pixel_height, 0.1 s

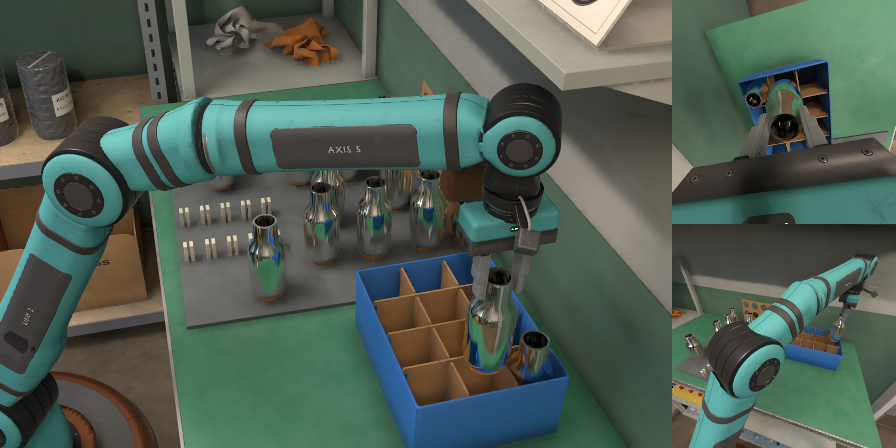R 206 662 775, 0 100 0, -97 0 -26, 40. Base. Camera 937, 0 59 81, 100 0 0

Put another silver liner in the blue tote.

R497291264500500500490 B500500500
